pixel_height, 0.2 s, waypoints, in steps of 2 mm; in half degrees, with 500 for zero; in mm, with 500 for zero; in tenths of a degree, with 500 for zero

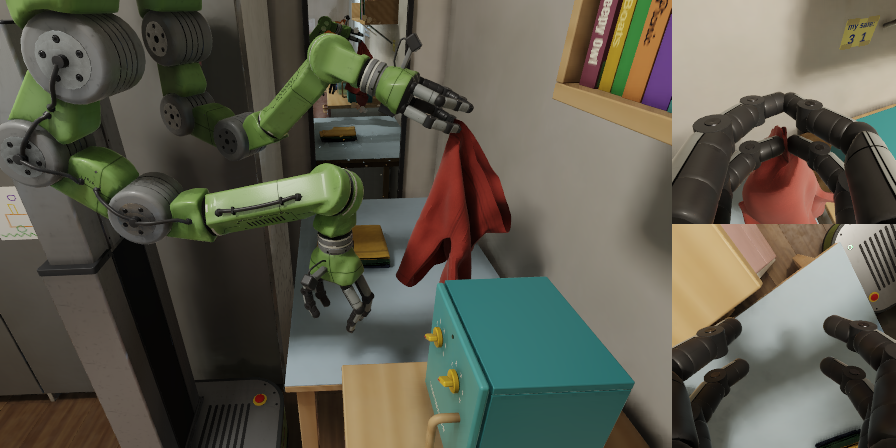R -9 508 581, 0 100 1, -85 0 53, 60, tips 18 -39 147, 18 37 147, -18 37 147, -18 -37 147. L 208 169 690, 87 36 -33, -35 0 -94, 0, tips 19 4 147, 18 -5 147, -18 -6 143, -18 9 146. Base. Camera 1444, -1 48 88, 100 2 0

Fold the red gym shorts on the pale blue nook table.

R337311468500500500501t500500500i500501500m500501500r500499500 L458118635501501502500t500466474i500547459m500538471r500457466 B500500500
